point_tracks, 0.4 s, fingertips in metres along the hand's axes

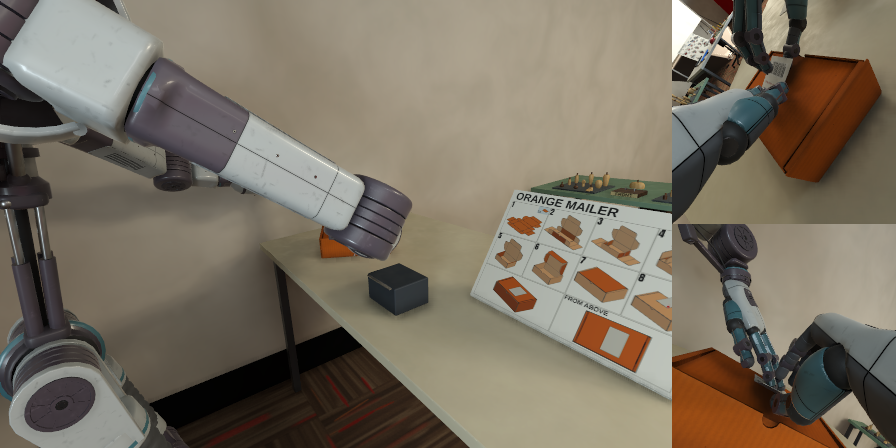R 74 1 1250, 8 40 91, -4 -91 41, 21, tips 22 35 153, 30 76 155, 6 76 154. L -22 17 1385, 15 87 48, -92 -5 38, 36, tips 73 -128 92, 37 -177 119, 6 -190 125. Base. Camera 481, -9 -95 -29
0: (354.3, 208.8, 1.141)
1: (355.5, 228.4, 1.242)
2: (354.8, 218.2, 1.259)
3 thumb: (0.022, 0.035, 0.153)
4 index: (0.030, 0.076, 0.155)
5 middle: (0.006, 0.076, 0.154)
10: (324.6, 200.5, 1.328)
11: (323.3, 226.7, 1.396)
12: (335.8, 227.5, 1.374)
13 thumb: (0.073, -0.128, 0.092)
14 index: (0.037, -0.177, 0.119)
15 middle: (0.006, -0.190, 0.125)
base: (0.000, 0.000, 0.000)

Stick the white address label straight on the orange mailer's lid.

0: (355.0, 209.1, 1.141)
1: (356.1, 228.5, 1.242)
2: (355.4, 218.8, 1.258)
3 thumb: (0.021, 0.037, 0.154)
10: (328.1, 205.7, 1.330)
11: (324.7, 230.9, 1.398)
12: (334.1, 232.7, 1.384)
13 thumb: (0.073, -0.127, 0.092)
14 index: (0.040, -0.172, 0.126)
15 middle: (0.007, -0.177, 0.138)
